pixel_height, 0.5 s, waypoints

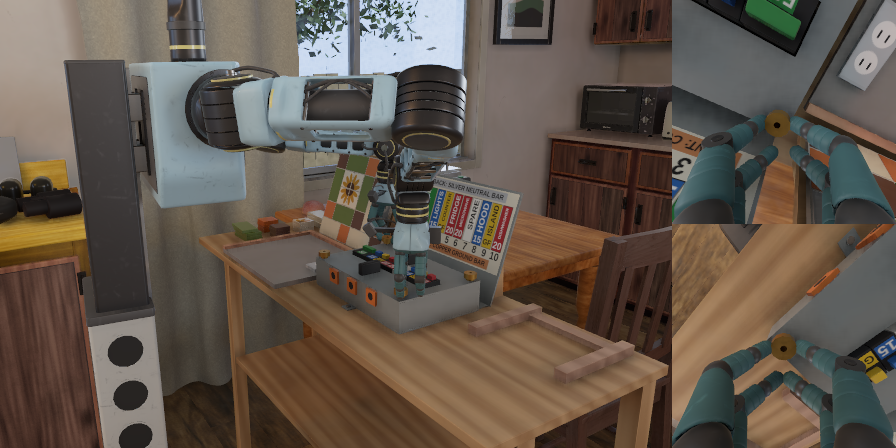R 135 413 1045, 0 100 0, 20 0 98, 21, tips 18 -18 131, 19 18 132, -19 6 128, -19 -8 128. L 124 412 1408, 0 100 0, -83 0 56, 19, tips 19 11 130, 19 -24 134, -19 -14 131, -19 14 131. Base. Camera 497, 0 26 96, 100 2 0

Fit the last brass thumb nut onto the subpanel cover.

R409290082501538500485t500504499i500495498m500506502r500494502 L390235082500537500485t500489495i500517495m500500500r500501501 B500500500
